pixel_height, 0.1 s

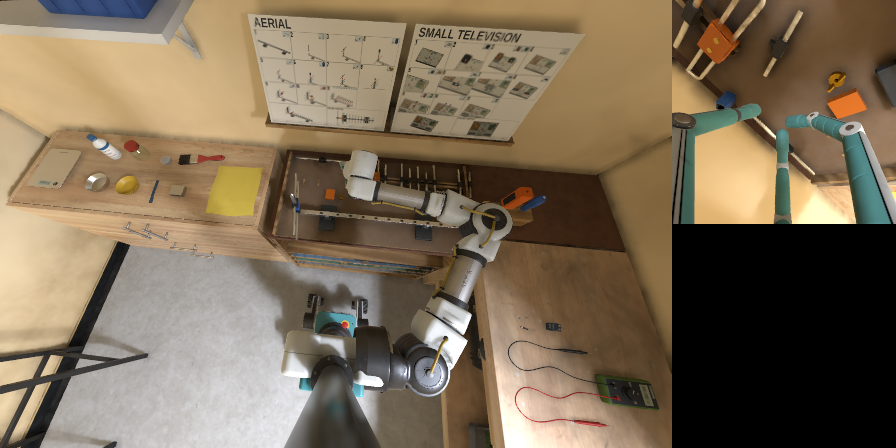R 50 815 534, -10 89 46, -96 4 -28, 26, tips 0 -38 200, 7 4 200, -11 4 200. Base. Camera 934, 0 93 36, 100 0 0

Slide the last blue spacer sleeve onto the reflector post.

R357167086504489495501t500499500i500500500m500500500
